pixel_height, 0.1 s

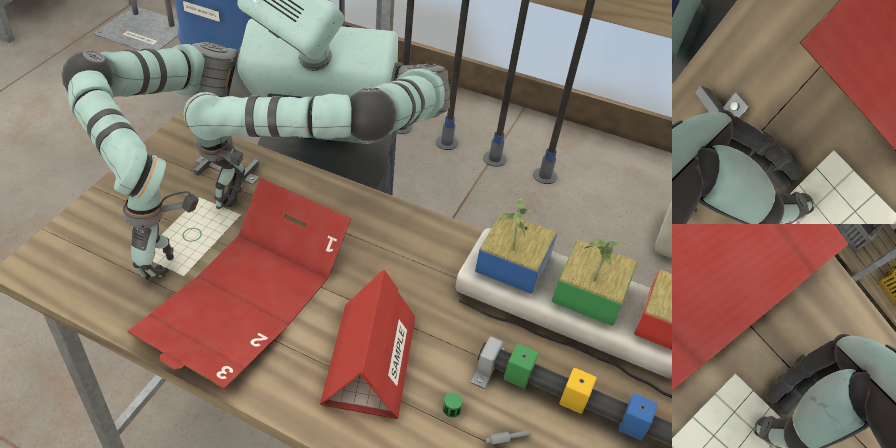R -308 1011 903, 23 89 40, -43 47 -77, 13, tips 13 26 104, 18 52 105, 4 52 105. L -218 1010 1061, -25 87 -43, -43 -50 -75, 13, tips 13 -26 105, 17 -51 105, 3 -52 105. Base. Camera 1027, 0 71 70, 100 0 0

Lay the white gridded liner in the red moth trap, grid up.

R166261014500500500501t500500501i500501500m500501500 L222203015500500500501t500499500i500498500m500499500 B500500500
